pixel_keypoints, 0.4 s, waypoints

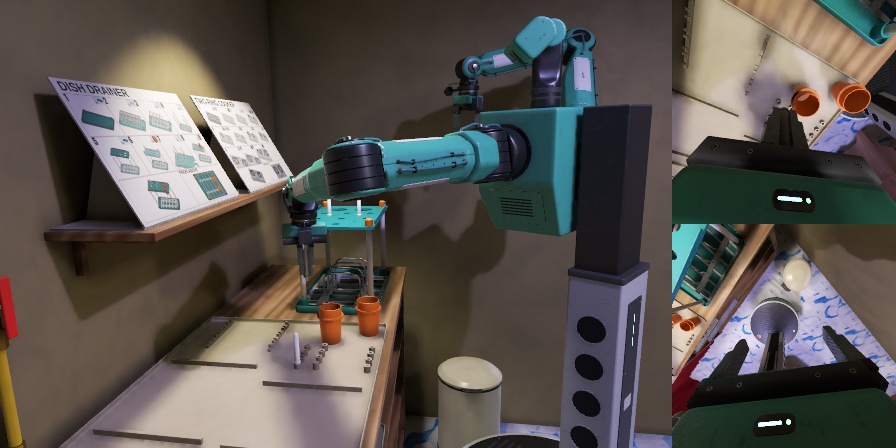R 443 -306 1601, 4 98 19, 75 -16 64, 110. L -77 118 1233, 3 98 19, 99 -5 9, 12. Base. Camera 546, -4 -98 -19

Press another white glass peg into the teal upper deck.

R630308500 L474440583481503581473504581 B500500500
